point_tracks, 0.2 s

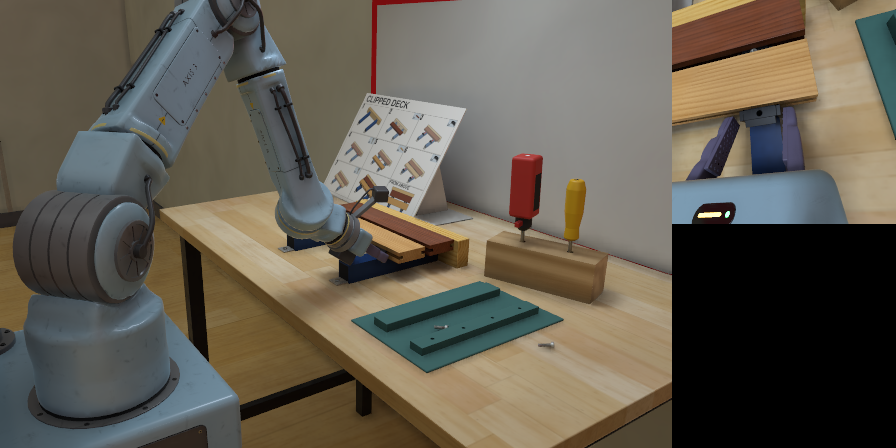R 79 57 1089, 68 43 60, 54 26 -80, 54. Base. Camera 431, 0 -95 -31
0: (333.3, 226.3, 1.018)
1: (366.6, 248.4, 1.119)
2: (391.0, 260.5, 1.060)
base: (0.000, 0.000, 0.000)

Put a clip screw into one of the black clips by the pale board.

0: (330.3, 223.8, 1.011)
1: (364.0, 246.3, 1.112)
2: (388.5, 258.4, 1.053)
